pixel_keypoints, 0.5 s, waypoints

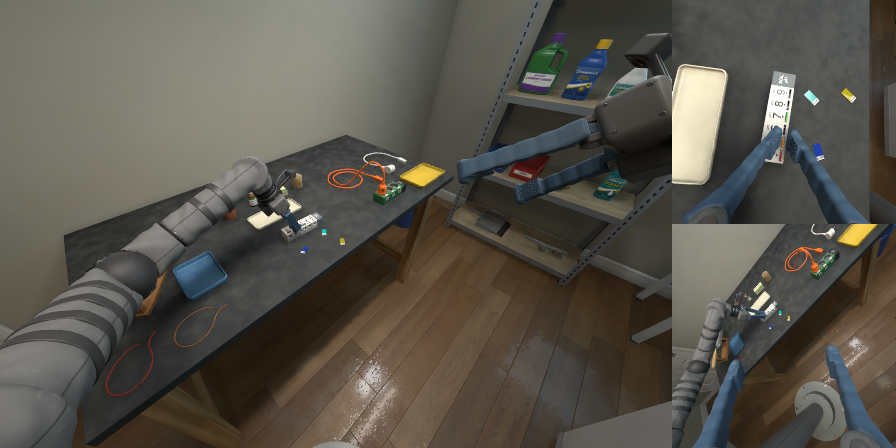R 237 -60 347, -46 23 86, 89 17 43, 124. L -139 5 798, 31 54 78, 65 48 -59, 8. Camera 1435, 0 -76 -65

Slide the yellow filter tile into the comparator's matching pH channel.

L452456470469497472461491475
